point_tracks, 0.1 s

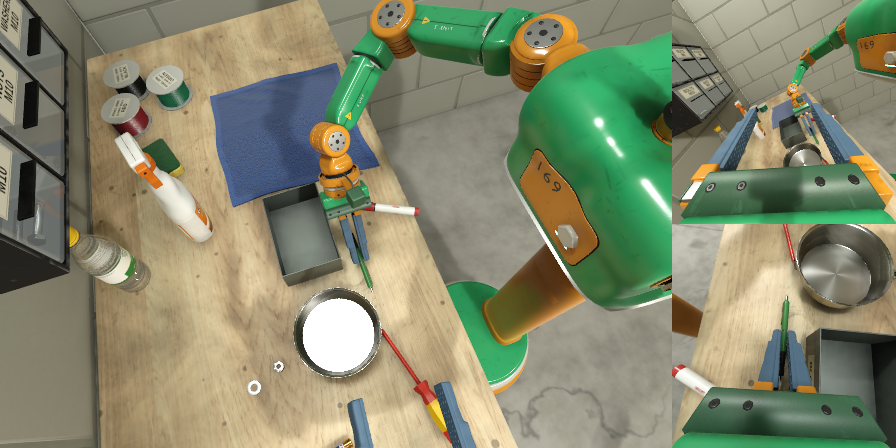R 44 58 760, 24 86 45, -95 30 -7, 9. L 63 169 377, -21 -84 50, 95 -5 32, 80. Camera 734, -8 -43 -90
0: (343.9, 197.4, 0.707)
1: (365.8, 251.7, 0.761)
2: (351.4, 256.4, 0.759)
10: (446.9, 566.9, 0.317)
11: (448.4, 394.3, 0.392)
12: (352.3, 414.5, 0.361)

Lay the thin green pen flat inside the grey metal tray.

0: (341.8, 187.2, 0.675)
1: (362.2, 245.4, 0.730)
2: (351.7, 248.7, 0.729)
10: (447.1, 567.0, 0.317)
11: (448.5, 394.3, 0.392)
12: (352.5, 414.6, 0.361)
